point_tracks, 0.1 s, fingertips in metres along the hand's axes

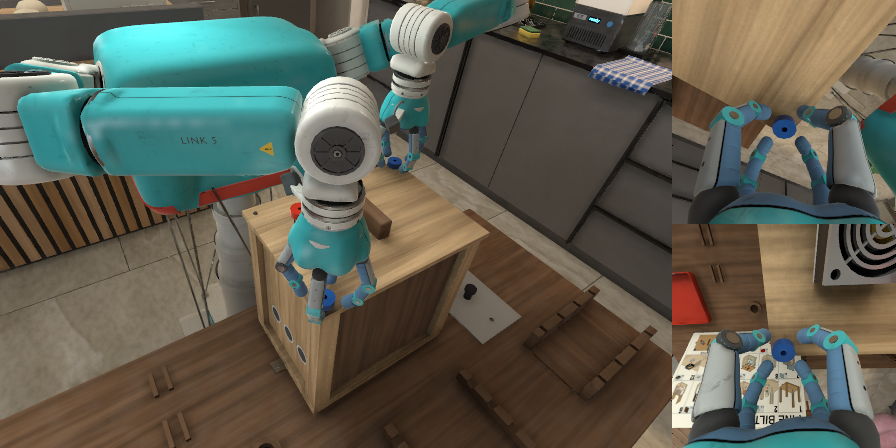R -13 83 450, -7 75 66, 97 21 -13, 41, tips 0 -28 123, 28 0 123, 0 27 123, -27 0 123. L 109 -120 693, -7 75 66, -92 21 -33, 42, tips 0 28 123, 28 0 123, 0 -28 123, -28 0 123. Base. Camera 650, 7 -75 -66
0: (330.6, 216.1, 0.372)
1: (299.1, 287.0, 0.454)
2: (349.0, 298.9, 0.447)
3 thumb: (0.000, -0.028, 0.123)
4 index: (0.028, 0.000, 0.123)
5 middle: (0.000, 0.027, 0.123)
6 ring: (-0.027, 0.000, 0.123)
10: (407.3, 94.2, 0.614)
11: (379.6, 160.4, 0.683)
12: (409.0, 155.4, 0.704)
13 thumb: (0.000, 0.028, 0.123)
14 index: (0.028, 0.000, 0.123)
15 middle: (0.000, -0.028, 0.123)
16 ring: (-0.028, 0.000, 0.123)
base: (0.000, 0.000, 0.000)

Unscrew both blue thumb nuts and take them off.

0: (329.9, 218.8, 0.374)
1: (298.8, 288.8, 0.457)
2: (348.5, 300.7, 0.449)
4 index: (0.027, 0.000, 0.123)
10: (406.6, 96.9, 0.617)
11: (379.1, 162.6, 0.686)
12: (408.5, 157.5, 0.707)
